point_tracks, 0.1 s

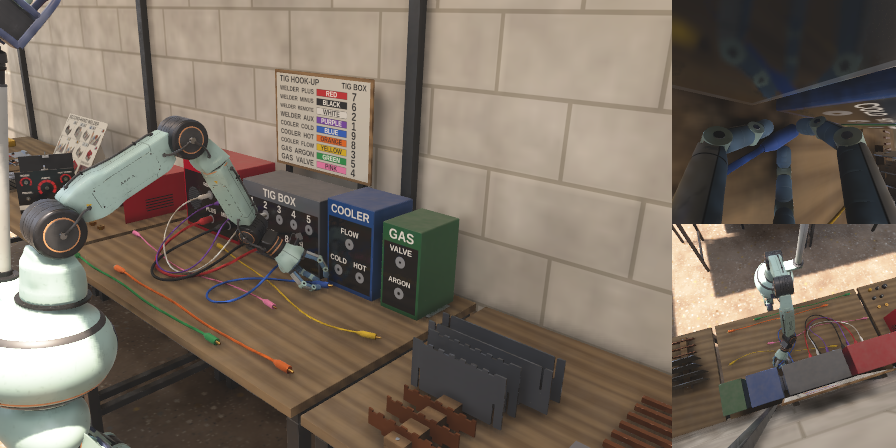R -50 166 1838, 76 60 23, 36 -9 -93, 32, tips 0 -23 146, 21 12 146, -21 12 146. Base. Camera 782, 1 -94 -33
0: (286.6, 255.1, 1.810)
1: (315.3, 279.2, 1.862)
2: (321.1, 279.0, 1.814)
3: (0.000, -0.023, 0.146)
4: (0.021, 0.012, 0.146)
5: (-0.021, 0.012, 0.146)
base: (0.000, 0.000, 0.000)

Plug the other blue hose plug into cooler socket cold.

0: (286.6, 257.4, 1.811)
1: (316.1, 281.5, 1.855)
2: (320.1, 281.4, 1.822)
3: (0.000, -0.019, 0.145)
4: (0.014, 0.008, 0.143)
5: (-0.014, 0.008, 0.143)
